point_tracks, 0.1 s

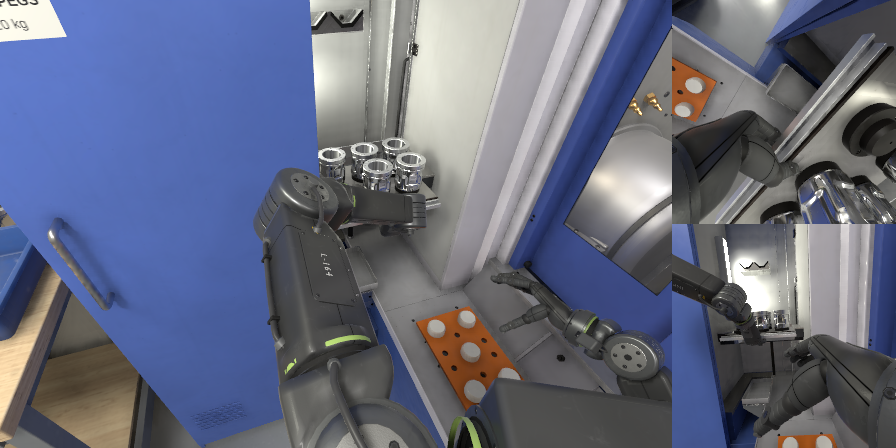R 324 155 661, -76 25 59, 6 -89 45, 81, tips 13 -10 103, 18 89 104, 3 90 105, -11 90 102, -24 88 86. L 119 -32 872, -10 -52 85, -3 -85 -53, 7, tips 13 -25 104, 18 -45 106, 7 -44 105, -10 -52 102, -23 -53 91. Base. Camera 1478, -2 -76 -64
0: (571.6, 294.2, 0.589)
1: (503.9, 328.2, 0.638)
2: (495.5, 277.3, 0.683)
3: (0.013, -0.010, 0.103)
4: (0.018, 0.089, 0.104)
5: (0.003, 0.090, 0.105)
6: (-0.011, 0.090, 0.102)
7: (-0.024, 0.088, 0.086)
10: (392.2, 236.3, 0.770)
11: (380.9, 206.0, 0.865)
12: (380.5, 215.1, 0.879)
13: (0.013, -0.025, 0.104)
14: (0.018, -0.045, 0.106)
15: (0.007, -0.044, 0.105)
16: (-0.010, -0.052, 0.102)
17: (-0.023, -0.053, 0.091)
base: (0.000, 0.000, 0.000)

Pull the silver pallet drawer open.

0: (572.0, 294.5, 0.588)
1: (504.1, 328.5, 0.637)
2: (495.7, 277.5, 0.682)
10: (401.2, 249.3, 0.734)
11: (388.2, 218.1, 0.831)
12: (387.9, 225.0, 0.841)
13: (0.020, -0.067, 0.078)
14: (0.015, -0.019, 0.090)
15: (0.004, -0.033, 0.098)
16: (-0.010, -0.046, 0.099)
17: (-0.021, -0.050, 0.090)
